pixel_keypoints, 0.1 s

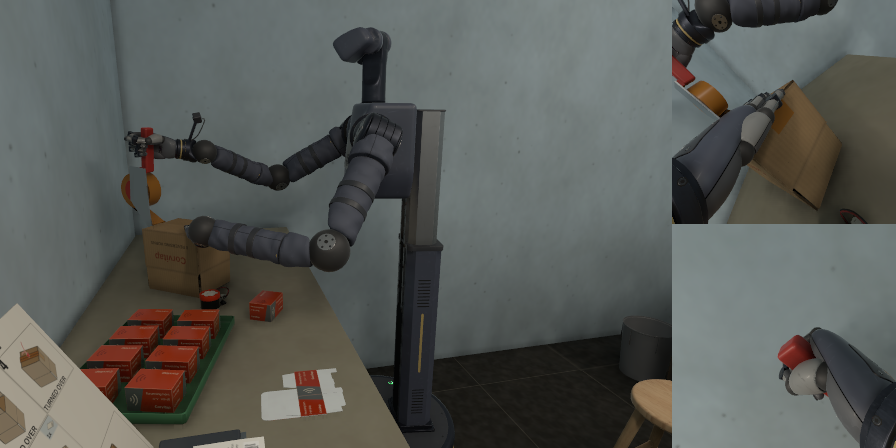R -583 -232 1245, -46 19 -86, -86 -31 39, 0, tips 19 60 107, 19 40 77, 3 27 75, -9 31 75, -19 27 74. L -365 84 1268, -18 72 67, 27 69 -67, 29, tips 56 -104 74, 27 -143 97, 4 -153 102, -18 -144 98, -40 -123 85. Base. Camera 1320, 1 -97 -25

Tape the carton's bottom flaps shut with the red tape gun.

R326369497294372497290371498t500517487i500496494m501499493r500500496l502498494 L372500503373553504372540497t500500500i499507508m501504505r499503503l499501501 B500500500
